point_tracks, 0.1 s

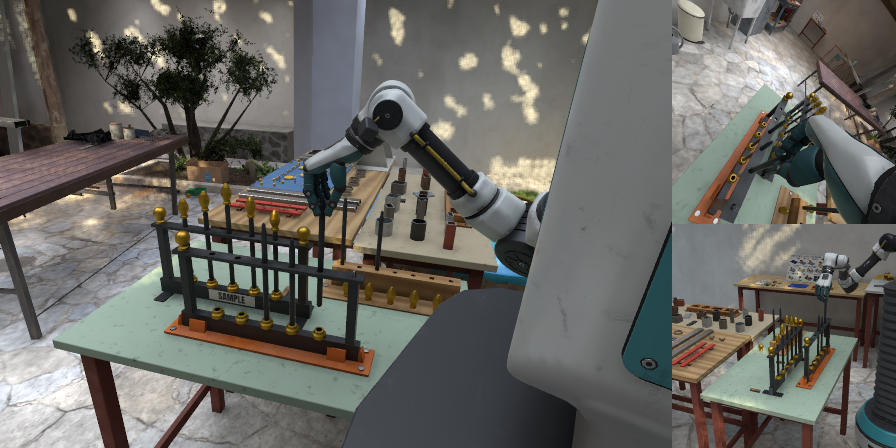R -25 -29 722, -6 92 40, -97 -16 21, 2, tips 15 36 124, 21 55 126, 4 51 125, -13 47 122, -28 49 109. Base. Camera 585, 4 -93 -38
0: (325.0, 143.8, 0.675)
1: (327.3, 208.6, 0.720)
2: (316.0, 206.9, 0.725)
3: (0.015, 0.036, 0.124)
4: (0.021, 0.055, 0.126)
5: (0.004, 0.051, 0.125)
6: (-0.013, 0.047, 0.122)
7: (-0.028, 0.049, 0.109)
base: (0.000, 0.000, 0.000)

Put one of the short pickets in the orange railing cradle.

0: (322.7, 161.1, 0.685)
1: (325.3, 223.7, 0.731)
2: (315.2, 222.2, 0.735)
3: (0.015, 0.048, 0.120)
4: (0.020, 0.045, 0.122)
5: (0.004, 0.048, 0.124)
